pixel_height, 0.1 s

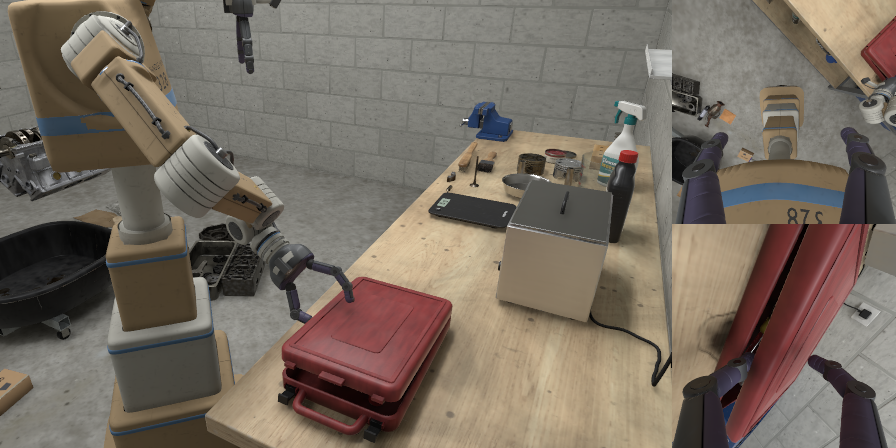R -7 536 731, 70 50 -52, 65 -74 16, 60, tips 0 -40 146, 0 36 147. L -204 163 1152, 0 100 0, 29 0 -96, 126, tips 0 75 146, 0 -74 147. Camera 609, 0 44 90, 100 1 0

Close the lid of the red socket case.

R338310073504500508512t500492499i500505500 L244061445500500500500
